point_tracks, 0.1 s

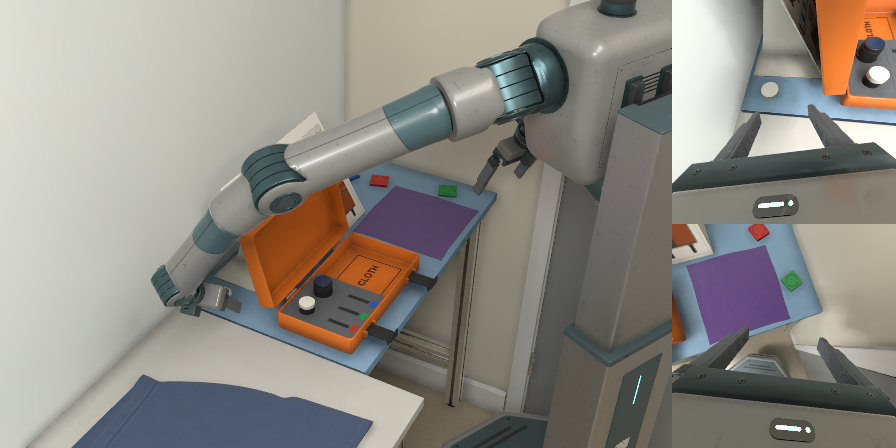R 409 -109 2218, -23 54 81, 83 -33 45, 128. L -264 175 1950, 18 23 96, 96 15 -22, 88. Base. Camera 1337, 0 -82 -58
0: (516.9, 150.6, 2.121)
1: (475.6, 188.7, 2.184)
2: (519.6, 170.8, 2.252)
10: (196.9, 294.2, 1.835)
11: (238.0, 306.5, 1.938)
12: (192.4, 298.2, 1.961)
base: (0.000, 0.000, 0.000)

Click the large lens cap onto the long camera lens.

0: (517.1, 150.6, 2.121)
1: (475.7, 188.6, 2.184)
2: (519.7, 170.8, 2.252)
10: (195.4, 279.8, 1.882)
11: (237.2, 292.6, 1.982)
12: (193.8, 282.7, 2.011)
